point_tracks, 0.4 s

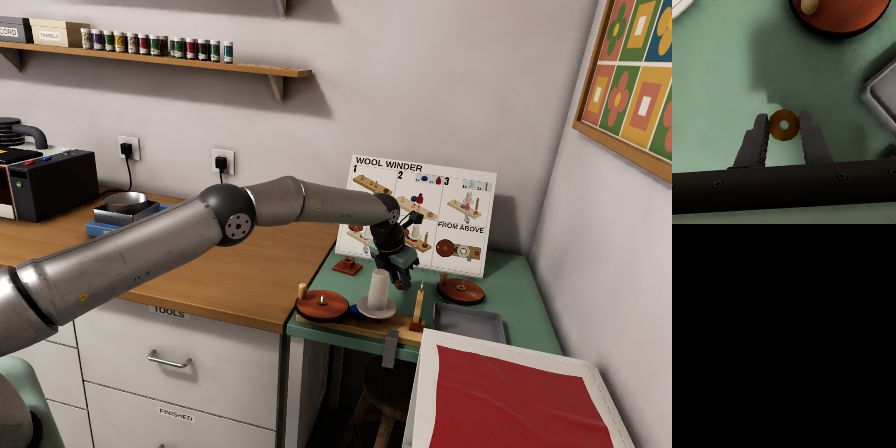R 157 139 1071, 27 75 61, 65 33 -69, 29. Base. Camera 1338, 8 -93 -37
0: (390.2, 245.1, 0.997)
1: (392.2, 276.4, 1.087)
2: (407.3, 284.8, 1.054)
base: (0.000, 0.000, 0.000)

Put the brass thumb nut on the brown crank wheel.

0: (379.7, 226.8, 0.944)
1: (380.5, 262.9, 1.029)
2: (388.2, 265.5, 1.019)
